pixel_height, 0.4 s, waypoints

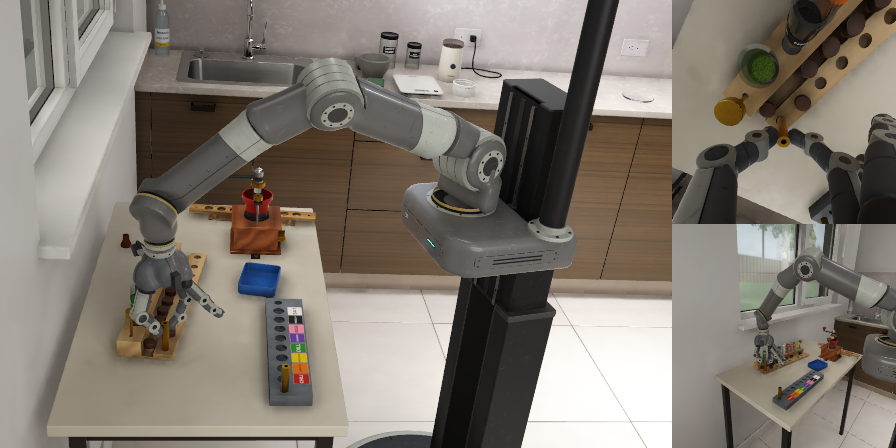R -265 983 1415, 4 100 4, 76 -6 65, 10, tips 0 -19 175, 30 114 166, 0 15 177, -30 110 169. Base. Camera 1059, 4 45 89, 100 -9 0

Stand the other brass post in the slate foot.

R186300115501505500490t500512495i500492505m500481492r500499501 B500500500
